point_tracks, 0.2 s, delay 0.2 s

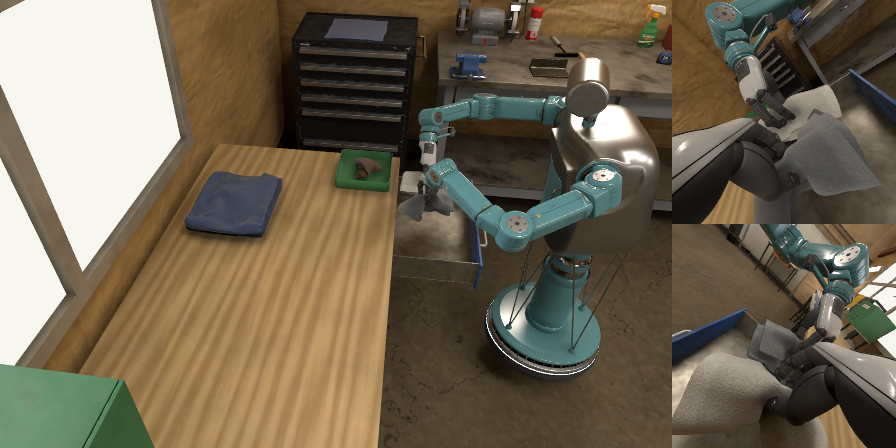R 331 -161 1866, -2 80 60, -20 59 -78, 13, tips 18 32 124, 29 59 125, 5 62 125. L 314 -85 1775, -2 74 67, 24 65 -72, 13, tips 16 -34 124, 24 -61 125, 4 -63 124. Base. Camera 1979, 1 -77 -64
0: (430.2, 149.7, 1.793)
1: (426.1, 176.4, 1.879)
2: (425.6, 181.2, 1.853)
3: (0.018, 0.032, 0.124)
4: (0.029, 0.059, 0.125)
5: (0.005, 0.062, 0.125)
10: (430.6, 170.4, 1.694)
11: (427.5, 201.4, 1.763)
12: (424.0, 195.6, 1.786)
13: (0.016, -0.034, 0.124)
14: (0.024, -0.061, 0.125)
15: (0.004, -0.063, 0.124)
base: (0.000, 0.000, 0.000)

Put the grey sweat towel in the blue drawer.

0: (437.3, 151.9, 1.814)
1: (433.1, 179.2, 1.894)
2: (432.8, 182.1, 1.878)
3: (0.020, 0.071, 0.105)
4: (0.020, 0.038, 0.115)
5: (0.005, 0.048, 0.119)
10: (438.2, 172.7, 1.714)
11: (434.2, 202.1, 1.788)
12: (432.0, 198.6, 1.802)
13: (0.020, -0.071, 0.105)
14: (0.020, -0.037, 0.114)
15: (0.004, -0.051, 0.119)
